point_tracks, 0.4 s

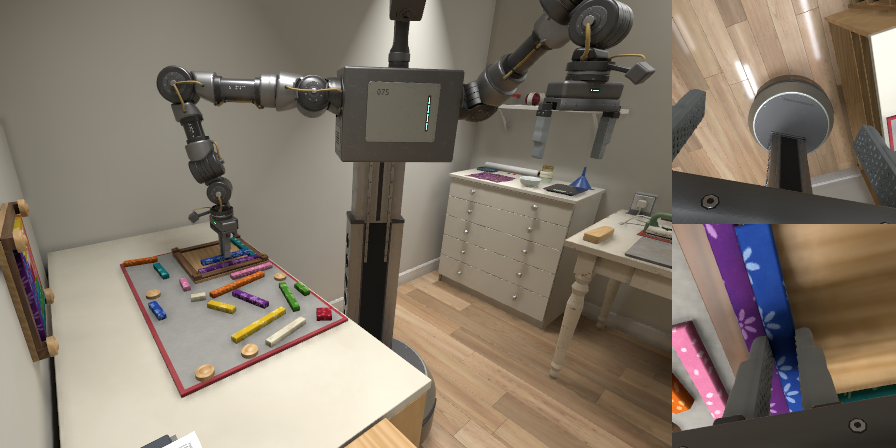R -360 93 1161, -3 94 35, -62 -29 73, 19. L 430 -134 660, -3 94 35, -99 2 -12, 110. Base. Camera 562, 3 -94 -35
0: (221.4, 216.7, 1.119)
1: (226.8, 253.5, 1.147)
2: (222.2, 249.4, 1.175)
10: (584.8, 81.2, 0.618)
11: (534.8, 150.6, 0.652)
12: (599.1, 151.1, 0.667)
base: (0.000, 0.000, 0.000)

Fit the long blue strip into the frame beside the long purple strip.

0: (222.6, 221.0, 1.124)
1: (226.8, 256.5, 1.158)
2: (224.4, 254.3, 1.173)
10: (584.7, 81.2, 0.618)
11: (534.7, 150.6, 0.652)
12: (598.9, 151.1, 0.667)
